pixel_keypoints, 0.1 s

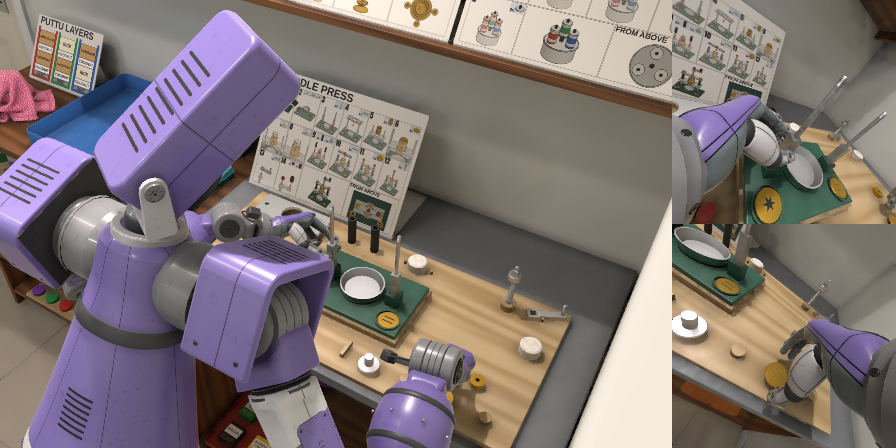R 193 300 1259, -1 76 65, 52 -55 65, 63, tips 15 8 125, 23 86 125, 6 86 125, -10 40 66. L -11 55 1451, 76 65 -5, -53 57 -63, 11, tips 15 -32 124, 24 -58 125, 7 -57 126, -10 -43 56. Base. Camera 1100, 1 -76 -65

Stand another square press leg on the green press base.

R612681500594771498615720501t500500500i500499500m500500500r500500500 L451486502491544505496536500t502483495i498507498m499510496r500500500 B500500500
